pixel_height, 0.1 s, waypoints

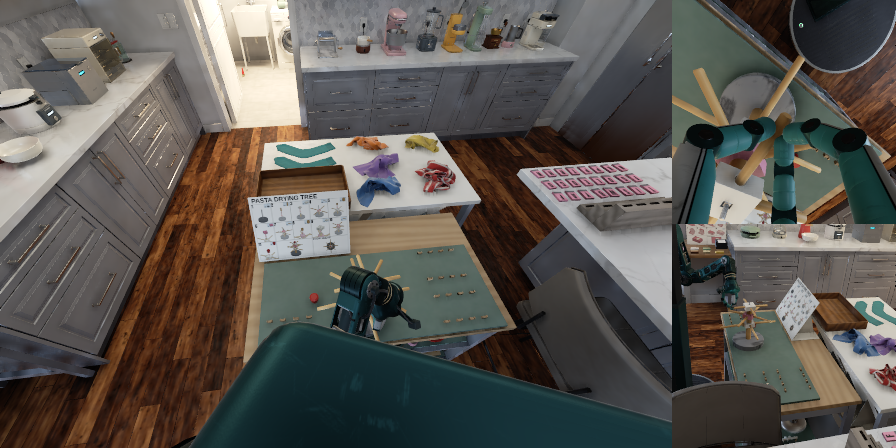R 117 704 249, 0 100 -1, -96 0 -27, 5, tips 0 -18 151, 7 4 148, -6 3 149. Base. Head -75 50. Camera 975, 0 77 64, 100 0 0

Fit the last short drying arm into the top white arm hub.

R376312270500497500495t500514493i490495492m512493491 B500500500 E501500
